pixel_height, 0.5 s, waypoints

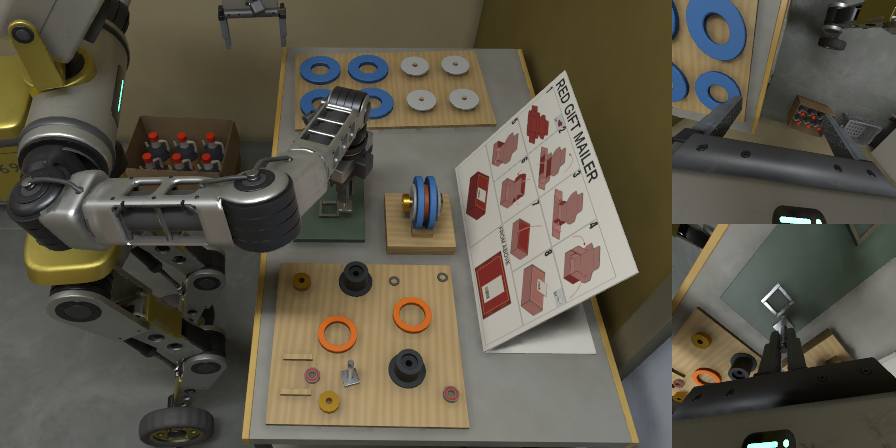R 20 819 681, 0 100 0, 50 0 87, 9. L -176 767 1074, 0 100 0, -100 0 -7, 110. Base. Camera 909, 0 80 60, 100 0 0

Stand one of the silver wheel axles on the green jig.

R333190085499501500497 L255040142
